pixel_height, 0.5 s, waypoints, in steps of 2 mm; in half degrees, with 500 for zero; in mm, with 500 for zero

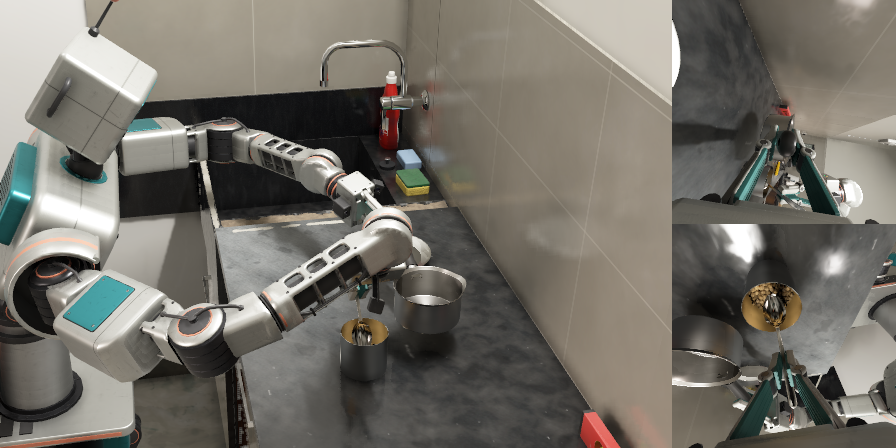R 55 1015 1531, -15 79 59, -96 1 -26, 8. L 150 1018 1732, 65 22 -73, 7 -97 -24, 21. Camera 2001, 1 49 87, 100 -1 0

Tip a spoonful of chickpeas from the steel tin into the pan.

R358308476491500497493 L400237492498500499479
